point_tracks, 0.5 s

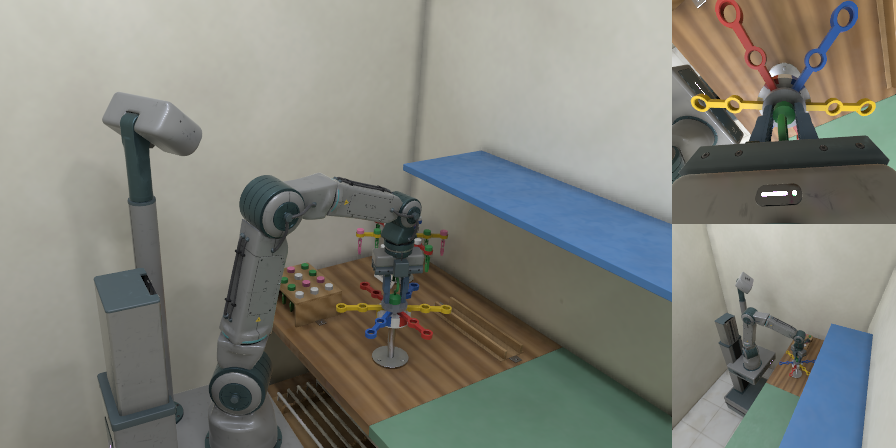R 138 172 1512, -3 91 41, 99 -3 14, 28. Base. Camera 934, 3 -91 -40
0: (397.2, 250.5, 1.463)
1: (383.6, 296.6, 1.508)
2: (403.6, 295.7, 1.515)
base: (0.000, 0.000, 0.000)

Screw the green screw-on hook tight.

0: (397.6, 251.0, 1.461)
1: (387.5, 293.8, 1.521)
2: (401.0, 299.5, 1.499)
